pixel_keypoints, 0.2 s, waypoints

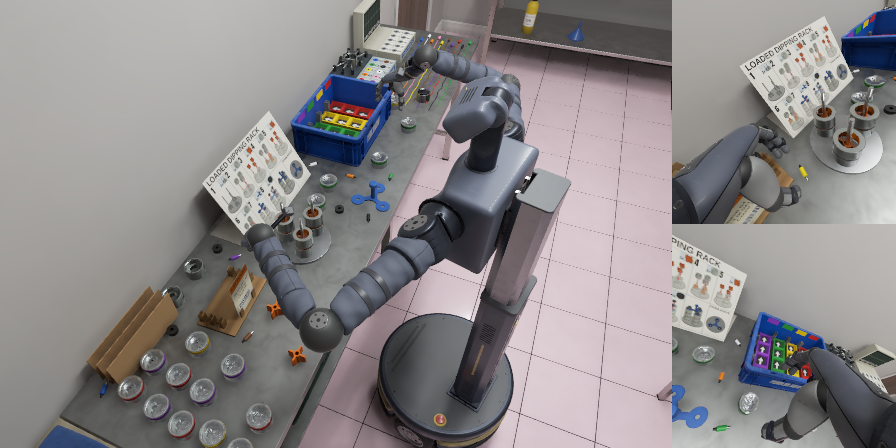R 188 -428 1726, -3 73 69, -73 -48 48, 80, tips 15 -1 125, 23 94 126, 6 94 125, -10 40 66, -22 39 60. L -195 69 1461, 28 50 82, 68 50 -54, 48, tips 15 -16 125, 24 -79 125, 6 -79 125, -10 -40 66, -21 -39 60. Base. Camera 1305, -4 -67 -74

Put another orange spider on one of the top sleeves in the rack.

R556269500565326498540308501t500500500i500500500m500500500r500500500l500500499 L415520492441559490429539493t500500500i500500499m500500499r500500501l501500500 B500500500
